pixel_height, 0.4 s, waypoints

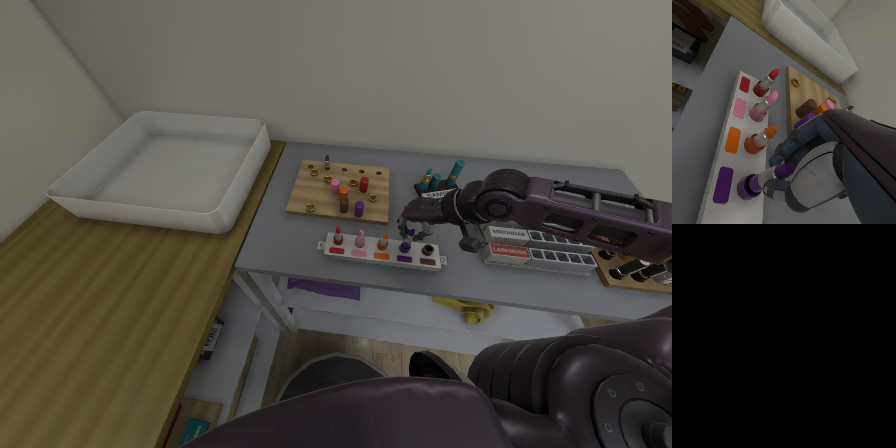R 165 446 289, 0 100 0, -84 0 55, 9, tips 13 26 104, 20 49 105, 5 47 105, -8 35 47, -18 35 43. Head -14 54. Camera 528, 0 81 58, 100 0 0

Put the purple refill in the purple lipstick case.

R408236071500500500491t500514496i499495498m500492497r500500500l500500500
